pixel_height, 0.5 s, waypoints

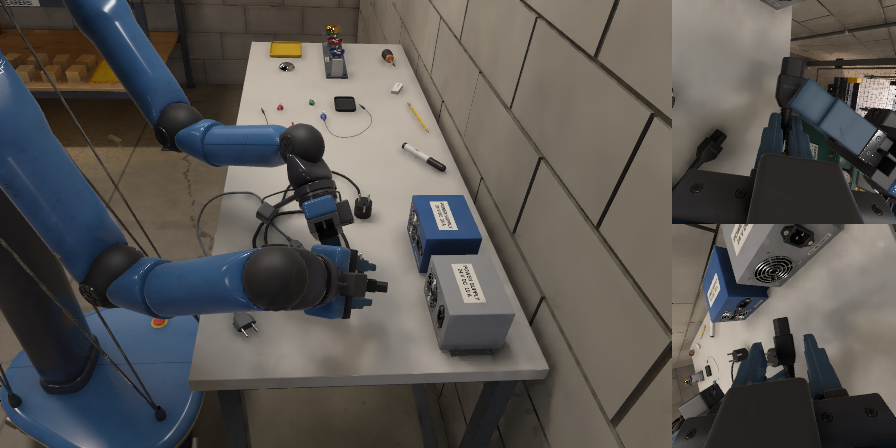R 64 553 527, 52 63 57, -9 71 -70, 42. L 31 558 546, 31 61 -73, -9 -74 -66, 9. Camera 646, 3 64 77, 100 -4 0

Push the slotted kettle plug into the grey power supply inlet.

R363283090501499499460 L340276088500500500491
